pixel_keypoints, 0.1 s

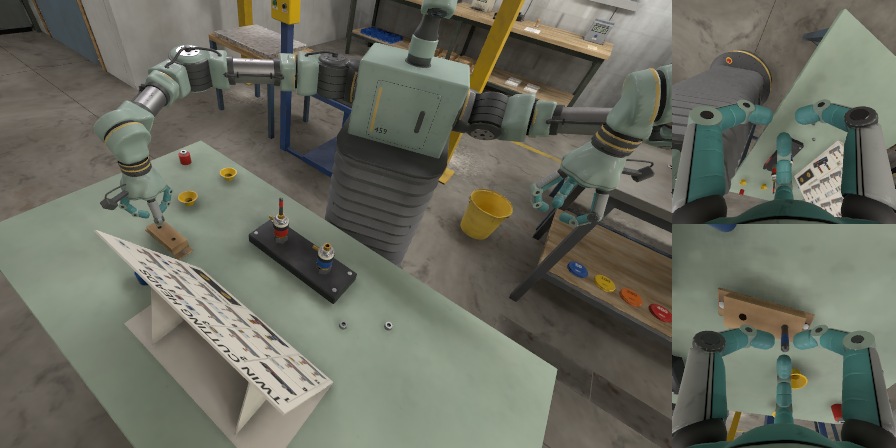R -460 -18 799, -13 69 71, -62 -61 48, 24, tips 0 -20 133, 17 10 132, -17 10 132. L 434 -24 628, -14 69 71, 39 70 -60, 29, tips 0 22 133, 19 -11 132, -20 -11 132. Base. Camera 685, 13 -69 -71

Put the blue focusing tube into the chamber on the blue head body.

R307435507323497508318484503t500499500i500499500m500500500 L757407500723491503705470497t500500500i500500500m500500500 B500500500
